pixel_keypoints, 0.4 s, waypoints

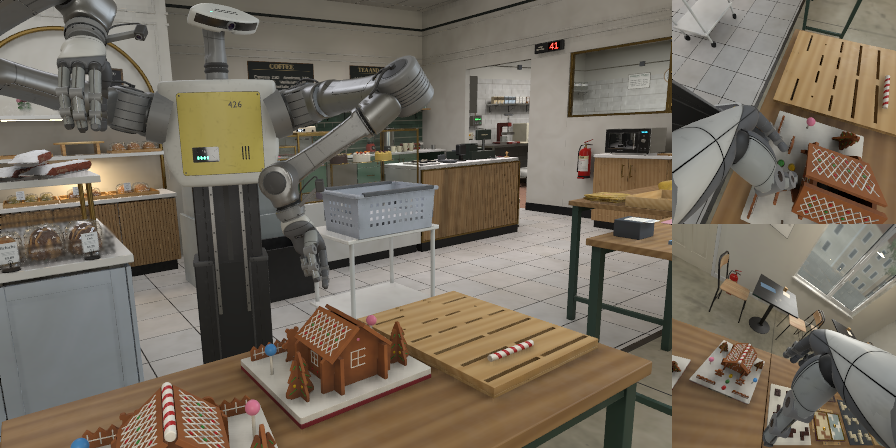R -390 -165 806, 4 98 19, 23 18 -96, 104, tips 9 -10 133, 25 112 135, 7 113 135, -11 113 131. L -33 119 1065, 22 87 -45, -29 -38 -88, 20, tips 14 -25 134, 17 -76 136, 7 -47 80, -11 -44 71. Base. Camera 1298, -4 -98 -19

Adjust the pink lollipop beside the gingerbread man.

R254234499271349499254347499 L504501474517581514512580523t500500500i500500500m500500500r500500500 B500500500
